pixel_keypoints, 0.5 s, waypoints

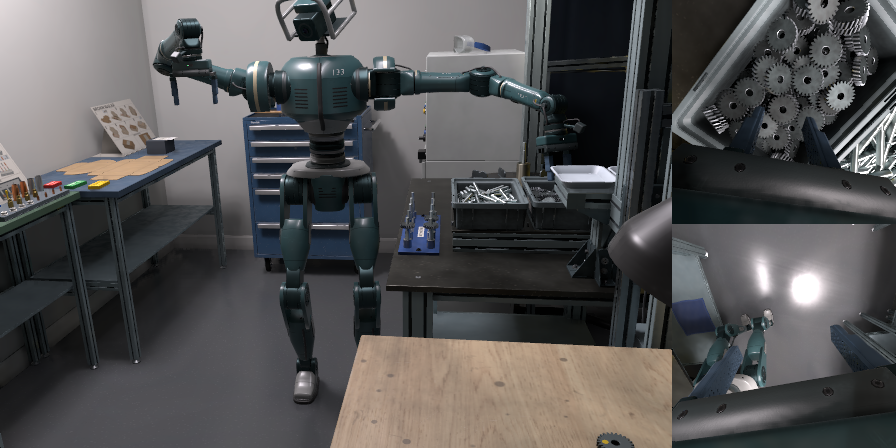R -430 -379 1851, 4 95 30, -100 2 7, 110. L 662 -142 1789, 10 99 6, -95 11 -29, 49. Base. Camera 1410, -4 -95 -30

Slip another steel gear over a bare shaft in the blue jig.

L718385501712447502731444502 B500500500
